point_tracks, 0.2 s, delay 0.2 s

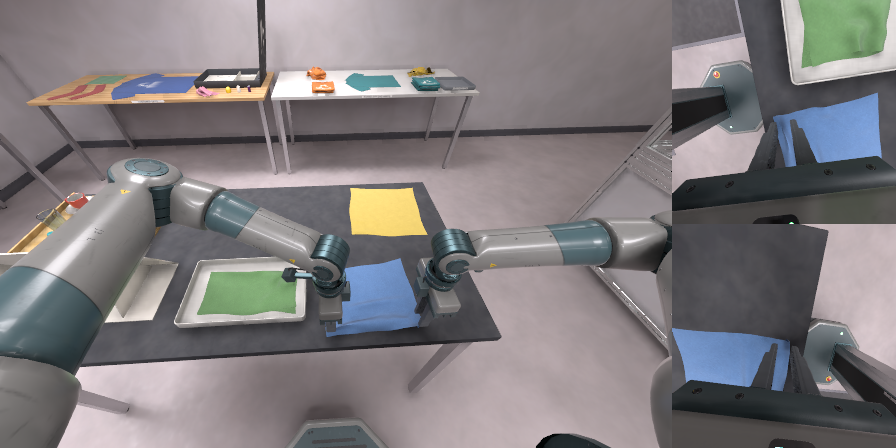R 227 243 653, 0 74 68, 6 68 -73, 24. L -13 254 642, 0 73 68, -6 -68 73, 24. Base. Camera 684, 0 -70 -71
0: (432.8, 290.0, 0.571)
1: (418.2, 307.3, 0.669)
2: (423.5, 323.1, 0.637)
10: (329.0, 295.9, 0.561)
11: (329.5, 312.6, 0.658)
12: (330.2, 328.8, 0.626)
base: (0.000, 0.000, 0.000)

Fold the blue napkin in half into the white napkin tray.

0: (424.7, 260.7, 0.610)
1: (412.3, 282.5, 0.705)
2: (417.1, 296.0, 0.671)
10: (328.5, 265.6, 0.600)
11: (329.2, 287.2, 0.694)
12: (329.8, 301.0, 0.661)
